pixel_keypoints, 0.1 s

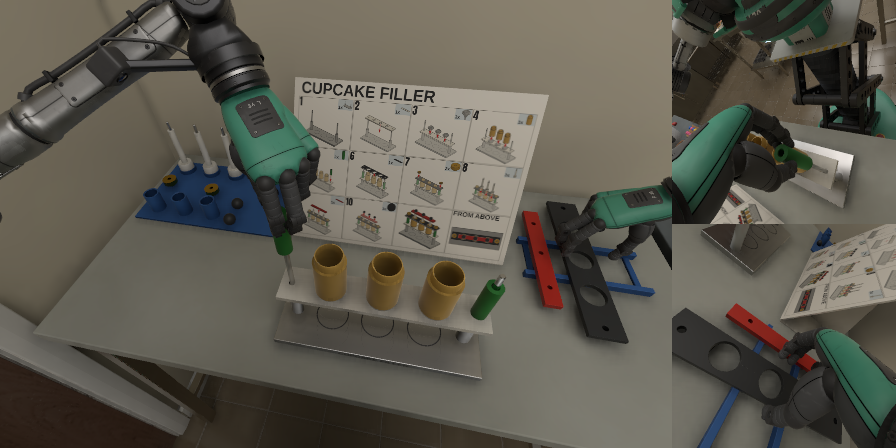R 453 47 578, 2 67 74, -98 -14 15, 64, tips 15 7 125, 24 86 126, 6 86 125, -10 40 66, -22 39 59. L -71 -8 385, 5 68 73, -55 -59 59, 14, tips 15 -34 124, 23 -62 125, 7 -63 125, -10 -42 56, -22 -42 51. Base. Head 11 43. Camera 1321, -2 -66 -75

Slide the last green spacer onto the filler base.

R796466500779543499724533501t500500500i500500500m500500500r500500500l500499500 L423392569440505543448519566t501485495i499508498m500507497r500500500l500500500 B500500500
